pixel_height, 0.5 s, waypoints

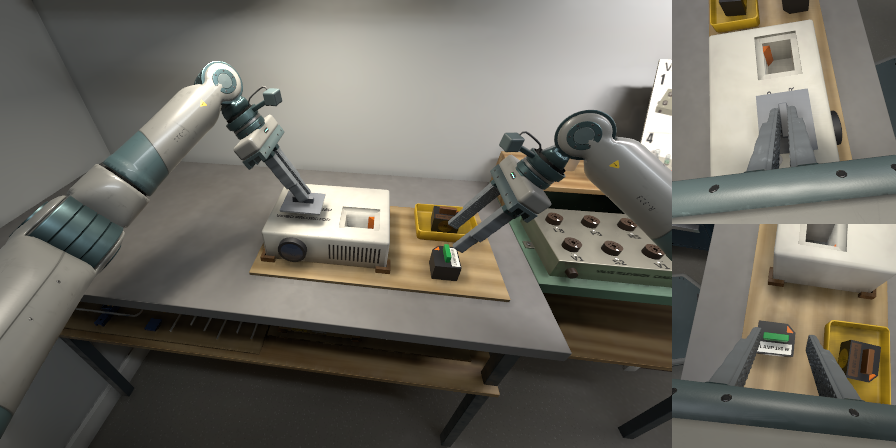R 254 412 473, -50 86 9, 15 -1 99, 62. L -74 373 564, 54 84 -7, -13 0 -99, 11. Camera 524, 0 63 77, 100 0 0

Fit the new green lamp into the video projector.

R449250071499498500500 L302192151500500500490
